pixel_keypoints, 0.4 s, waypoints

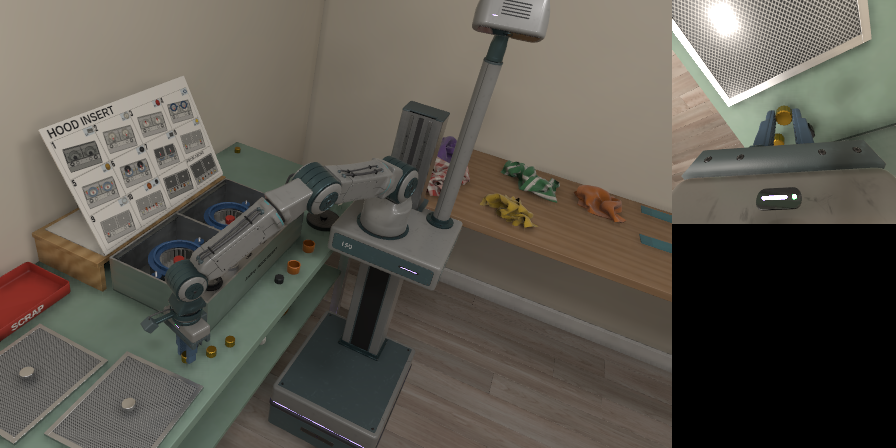R -348 302 1183, -16 82 55, -74 -46 48, 24. Base. Camera 1834, 16 -82 -56

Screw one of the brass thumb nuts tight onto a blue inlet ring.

R347582473352643483343639467 B500500500
